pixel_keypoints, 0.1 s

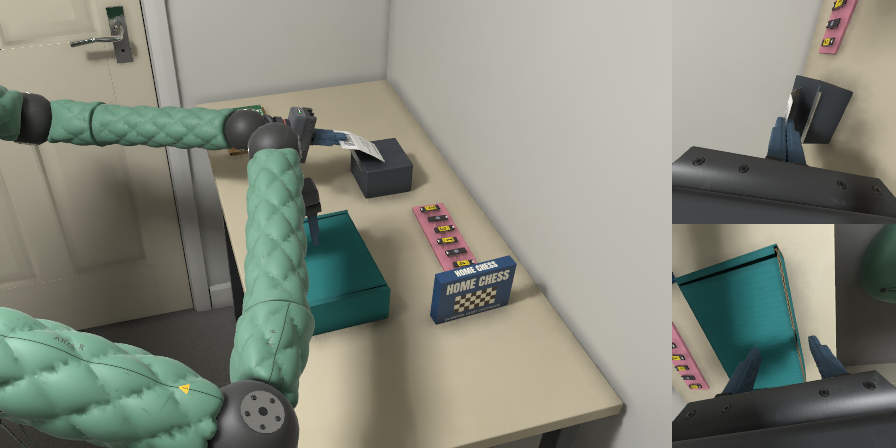R -75 36 1271, 11 75 65, -94 28 -16, 66. L 9 -185 1524, 93 4 37, -25 80 55, 0. Base. Camera 944, 0 -78 -63

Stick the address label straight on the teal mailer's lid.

R463435498489506497453521498 L447366481499381483502365480 B500500500
